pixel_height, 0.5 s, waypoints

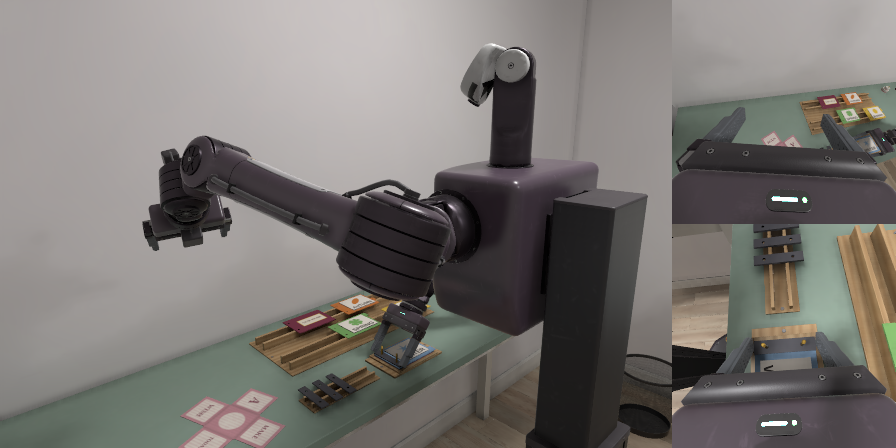R 116 622 1072, -49 77 -40, -63 0 78, 90. L -273 228 823, -26 56 79, 93 -8 36, 110. Base. Camera 648, -1 25 97, 100 3 0

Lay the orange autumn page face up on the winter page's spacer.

R388348041501500500519 L189236420500500500500 B500500500
